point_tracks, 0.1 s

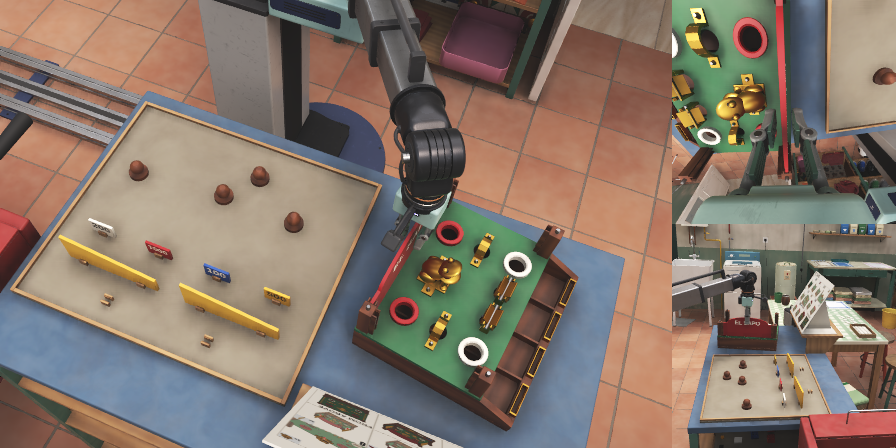R 126 19 1131, -4 50 86, -86 -46 22, 20. Base. Camera 1147, 4 -50 -86
0: (421.6, 195.9, 1.027)
1: (421.3, 240.1, 1.126)
2: (400.1, 229.1, 1.135)
base: (0.000, 0.000, 0.000)

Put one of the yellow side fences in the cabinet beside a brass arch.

0: (418.2, 178.7, 0.982)
1: (420.8, 226.7, 1.081)
2: (393.4, 214.6, 1.091)
